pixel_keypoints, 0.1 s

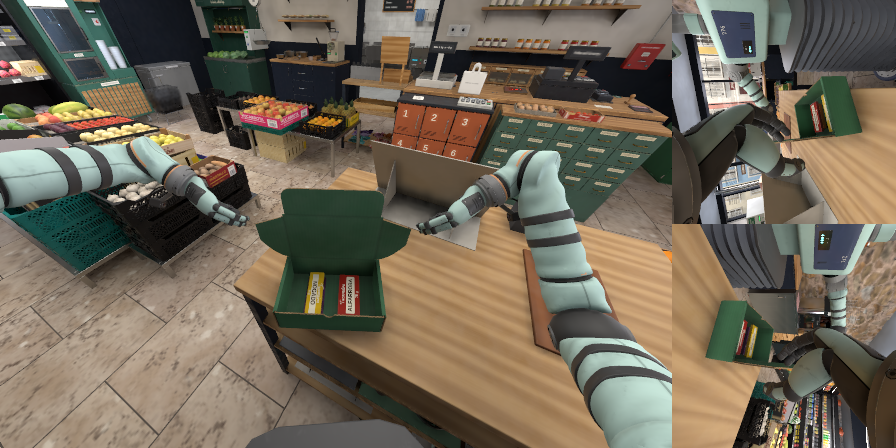R 207 0 501, -53 27 80, -70 40 -59, 37, tips 13 15 104, 18 64 105, 3 65 105. L -225 -18 517, 57 31 76, -62 -44 64, 37, tips 13 -14 104, 18 -64 105, 4 -64 105. Base. Camera 1417, 1 -74 -67

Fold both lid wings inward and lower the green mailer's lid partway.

R651484482596489489585513486t500499500i500500500m500500500 L342467482398481480405500493t500500500i500500500m500500500 B500500500
